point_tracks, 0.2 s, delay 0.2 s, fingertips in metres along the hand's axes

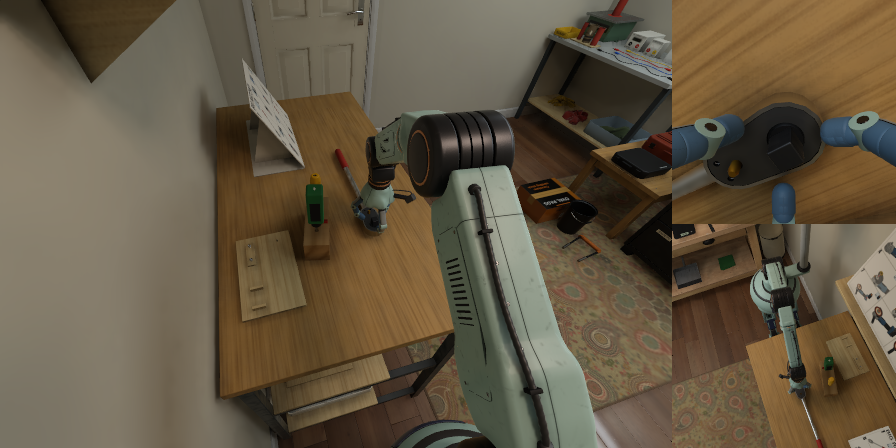R 116 -12 901, 1 65 76, -72 53 -44, 58, tips 0 -39 142, 31 18 139, -31 18 139. Base. Head -16 48. Camera 702, 0 -67 -74
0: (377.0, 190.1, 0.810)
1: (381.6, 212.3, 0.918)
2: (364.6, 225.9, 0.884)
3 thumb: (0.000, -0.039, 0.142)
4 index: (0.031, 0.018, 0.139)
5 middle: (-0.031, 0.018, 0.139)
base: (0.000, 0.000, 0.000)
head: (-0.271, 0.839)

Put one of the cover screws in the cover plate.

0: (384.2, 188.3, 0.759)
1: (383.9, 212.0, 0.867)
2: (372.7, 221.1, 0.847)
3 thumb: (0.000, -0.028, 0.133)
4 index: (0.016, 0.009, 0.133)
5 middle: (-0.016, 0.009, 0.133)
